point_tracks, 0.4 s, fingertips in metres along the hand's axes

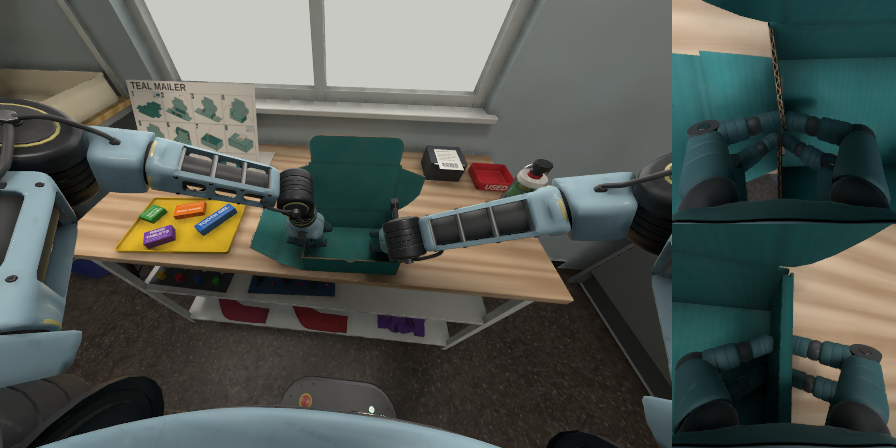R 161 41 614, 18 7 98, 98 -11 -17, 6, tips 19 -15 108, 19 7 107, -19 6 107, -19 -23 110. L -68 42 601, 2 44 90, 100 7 -6, 0, tips 19 6 108, 19 -7 108, -19 -11 126, -19 3 124. Base. Head 6 50. Camera 521, 0 -64 -77
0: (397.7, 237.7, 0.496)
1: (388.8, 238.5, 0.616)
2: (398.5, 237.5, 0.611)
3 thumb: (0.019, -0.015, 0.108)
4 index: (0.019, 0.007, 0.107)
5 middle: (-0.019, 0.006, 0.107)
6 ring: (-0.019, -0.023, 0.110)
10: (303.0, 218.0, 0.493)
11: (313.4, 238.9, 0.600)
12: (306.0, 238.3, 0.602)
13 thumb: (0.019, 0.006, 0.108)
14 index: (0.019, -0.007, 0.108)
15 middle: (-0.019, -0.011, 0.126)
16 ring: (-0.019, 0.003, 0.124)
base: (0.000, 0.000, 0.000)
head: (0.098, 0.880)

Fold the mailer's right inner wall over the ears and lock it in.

0: (400.6, 239.2, 0.496)
1: (387.6, 237.7, 0.616)
2: (395.0, 237.8, 0.615)
3 thumb: (0.019, -0.005, 0.101)
4 index: (0.019, -0.006, 0.097)
5 middle: (-0.019, -0.005, 0.098)
6 ring: (-0.019, -0.008, 0.101)
10: (303.7, 218.3, 0.497)
11: (313.8, 239.4, 0.604)
12: (306.5, 238.8, 0.605)
13 thumb: (0.019, -0.001, 0.103)
14 index: (0.019, 0.006, 0.096)
15 middle: (-0.019, -0.004, 0.122)
16 ring: (-0.019, -0.003, 0.121)
